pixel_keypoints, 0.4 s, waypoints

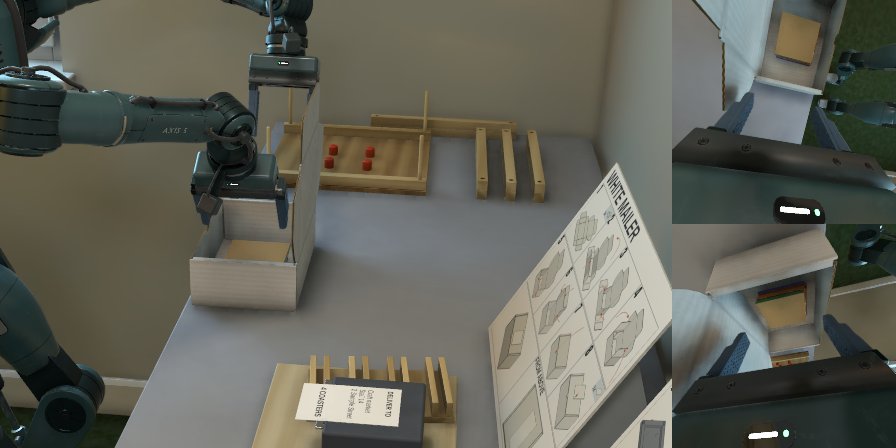R -134 -11 1644, 5 60 80, -99 -5 10, 104. L -90 -153 1830, -7 100 0, -99 -7 8, 80. Base. Camera 1575, 2 -92 -40

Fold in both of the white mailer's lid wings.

R390425406448484422359475422 L465198466431307484493314484 B500500500
